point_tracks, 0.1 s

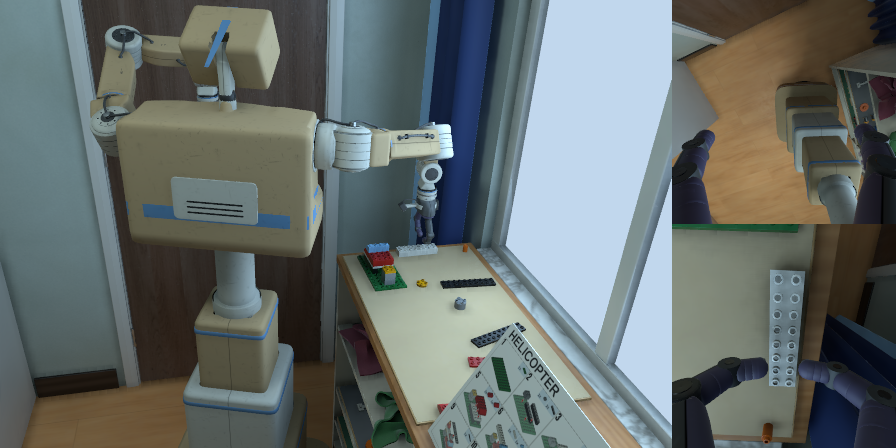R 270 49 1929, -2 89 46, -23 -46 86, 25, tips 0 -21 130, 0 20 131. L -370 -210 1830, -3 89 46, 99 8 -10, 126, tips 0 75 146, 0 -74 147. Base. Camera 1857, 3 -88 -46
0: (424.7, 204.1, 1.873)
1: (423.7, 242.0, 1.909)
2: (418.7, 235.1, 1.948)
3: (0.000, -0.021, 0.130)
4: (0.000, 0.020, 0.131)
10: (207.8, 113.4, 1.775)
11: (234.5, 154.2, 1.823)
12: (186.8, 150.7, 1.837)
13: (0.000, 0.075, 0.146)
14: (0.000, -0.074, 0.147)
base: (0.000, 0.000, 0.000)

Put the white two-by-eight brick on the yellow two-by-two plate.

0: (424.6, 204.9, 1.875)
1: (423.7, 242.8, 1.911)
2: (418.7, 235.9, 1.950)
10: (207.8, 113.4, 1.775)
11: (234.5, 154.2, 1.823)
12: (186.8, 150.7, 1.838)
